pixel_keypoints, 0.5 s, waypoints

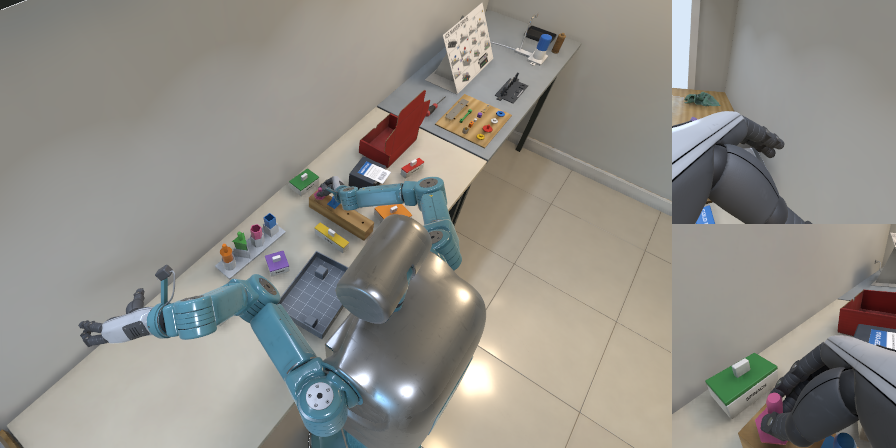R -58 -126 1724, -68 24 69, 33 -74 58, 10, tips 15 32 125, 21 58 126, 4 56 127. L -450 174 906, -59 -18 78, 73 -52 44, 96, tips 15 12 123, 21 -106 124, 4 -106 125. Base. Camera 1381, 3 -61 -79

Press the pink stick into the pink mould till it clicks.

R505426485483444487484439484t501516495i499492497m501497497 L292659500 B500500500
